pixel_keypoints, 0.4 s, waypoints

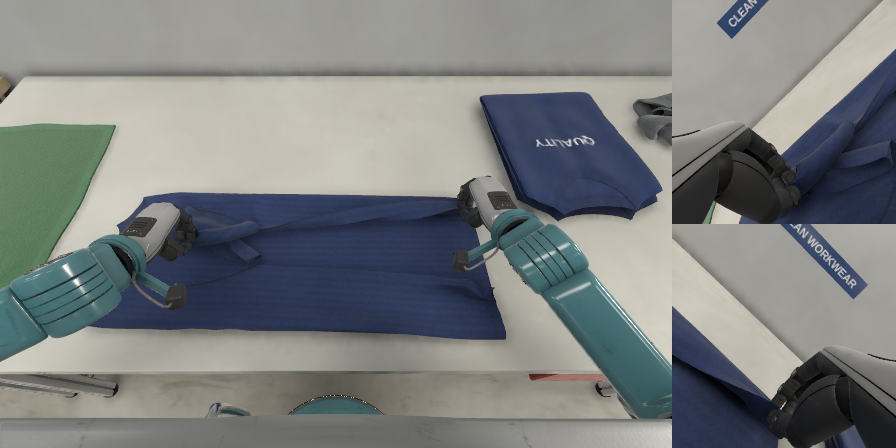R 244 -28 608, 0 16 99, 1 -99 16, 2, tips 16 41 122, 20 57 124, 4 58 124. L -253 30 540, 0 32 95, 0 95 -32, 1, tips 16 -42 122, 20 -57 124, 4 -57 124. Base. Head 0 57. Camera 1331, 0 -54 -84

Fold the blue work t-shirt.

R657460504626487505625475503t500503499i500497499m500499500 L314505519351542517353530514t500498499i500502499m500500500 B500501500 E500499
